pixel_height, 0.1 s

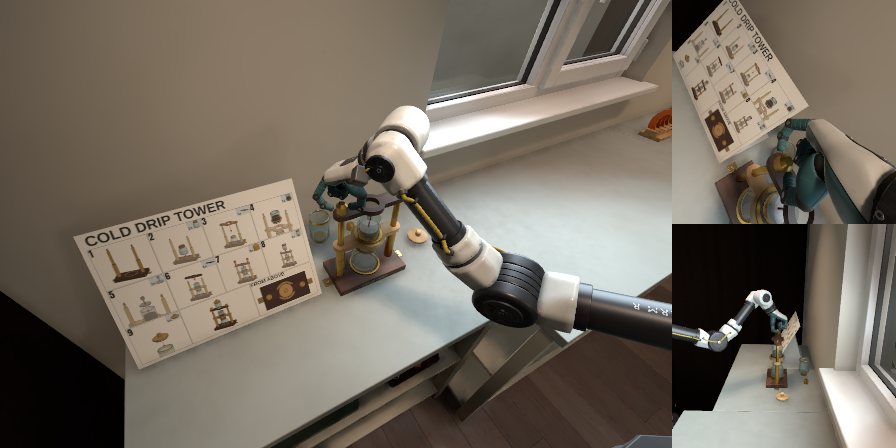R 15 422 483, 2 100 0, -84 1 55, 11, tips 5 29 107, 30 64 109, 6 45 70, -10 42 62, -22 41 56. Base. Camera 662, 1 69 72, 100 -1 0

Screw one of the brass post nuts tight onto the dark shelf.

R340209241500500500490t504508499i497492498m500500500r500500500l501500499 B500500500
